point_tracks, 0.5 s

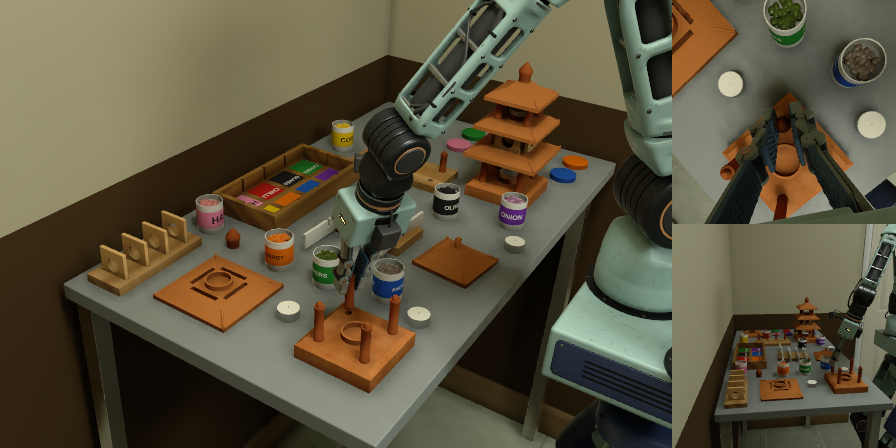R 21 82 1154, -19 65 73, 88 -22 43, 15. Base. Camera 748, 4 -86 -51
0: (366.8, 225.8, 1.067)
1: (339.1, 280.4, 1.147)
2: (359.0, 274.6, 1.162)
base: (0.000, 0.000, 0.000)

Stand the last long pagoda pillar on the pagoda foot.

0: (367.3, 231.6, 1.072)
1: (340.2, 285.2, 1.153)
2: (357.4, 280.3, 1.166)
